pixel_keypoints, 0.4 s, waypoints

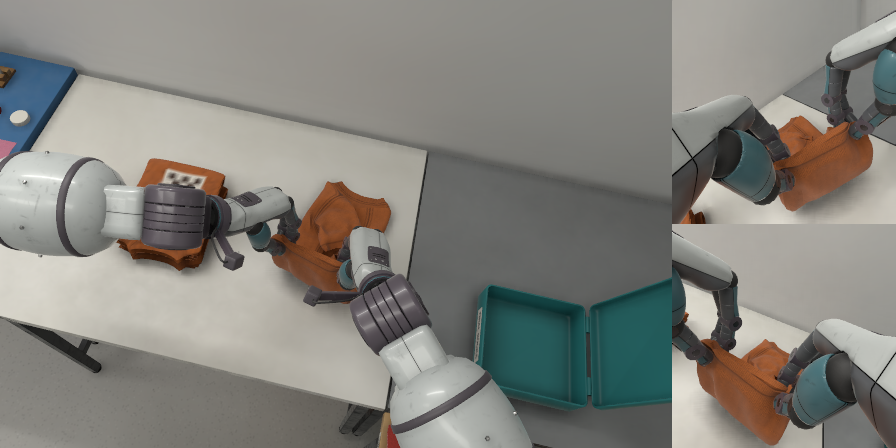R 16 82 890, -28 34 90, 25 -88 41, 0, tips 22 51 152, 30 71 154, 6 67 153. L -97 35 903, 18 54 82, -59 73 -35, 0, tips 22 -50 152, 30 -70 154, 6 -70 154. Base. Camera 986, 7 -47 -88

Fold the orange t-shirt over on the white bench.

R550474515523528505524514507t501511497i500489497m500498500 L447412512456490503465476507t500491497i499508498m500503499 B500500500
